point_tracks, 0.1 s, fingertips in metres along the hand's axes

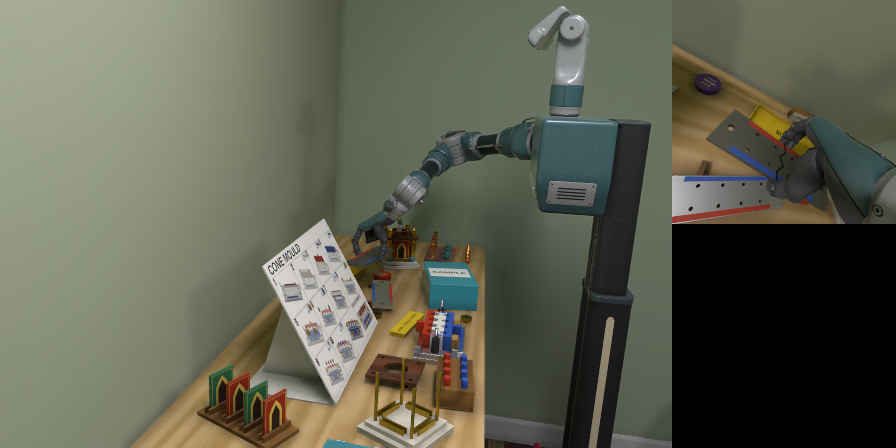R 97 89 1765, -3 97 23, -88 -14 45, 51, tips 15 12 124, 23 78 125, 7 78 126, -10 43 56, -22 42 51. Base. Camera 617, 3 -97 -24
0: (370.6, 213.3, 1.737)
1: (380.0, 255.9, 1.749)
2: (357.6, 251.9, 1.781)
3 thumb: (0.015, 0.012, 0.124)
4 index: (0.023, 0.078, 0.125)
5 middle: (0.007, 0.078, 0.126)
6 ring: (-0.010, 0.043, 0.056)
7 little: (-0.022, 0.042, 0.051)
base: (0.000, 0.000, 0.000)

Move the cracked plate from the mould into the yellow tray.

0: (364.9, 214.8, 1.753)
1: (371.9, 256.6, 1.769)
2: (354.5, 253.5, 1.794)
3 thumb: (0.017, 0.029, 0.122)
4 index: (0.022, 0.070, 0.124)
5 middle: (0.007, 0.070, 0.124)
6 ring: (-0.011, 0.042, 0.056)
7 little: (-0.021, 0.042, 0.051)
